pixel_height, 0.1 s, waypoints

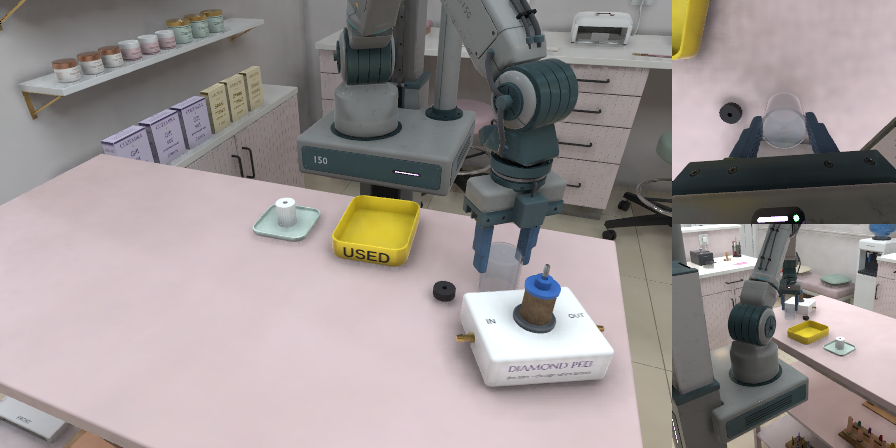R 211 391 512, 0 100 0, 97 0 24, 53. Base. Camera 445, -2 54 84, 100 4 0

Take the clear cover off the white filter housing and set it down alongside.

R501257054500500500517 B500500500
